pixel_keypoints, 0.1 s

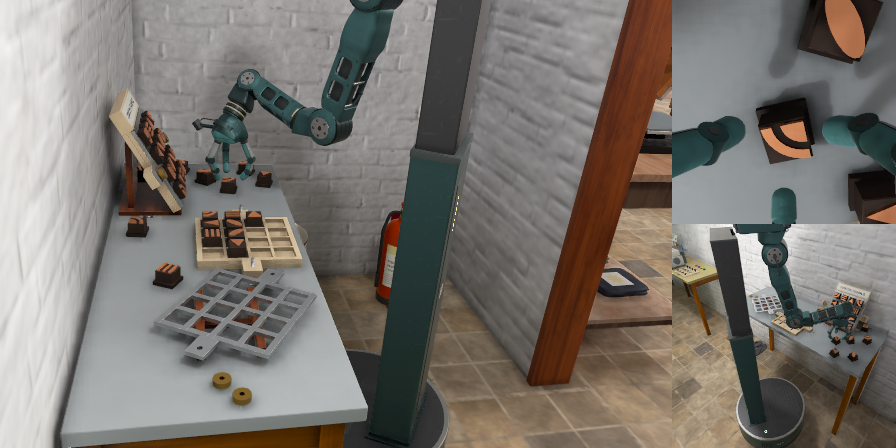R -290 -140 1676, -9 91 40, 66 -25 71, 61, tips 0 -38 152, 33 19 152, -34 20 153. Base. Camera 637, 9 -91 -41

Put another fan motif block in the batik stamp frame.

R394359500382427502403420498t500502500i498498500m503498500 B500500500
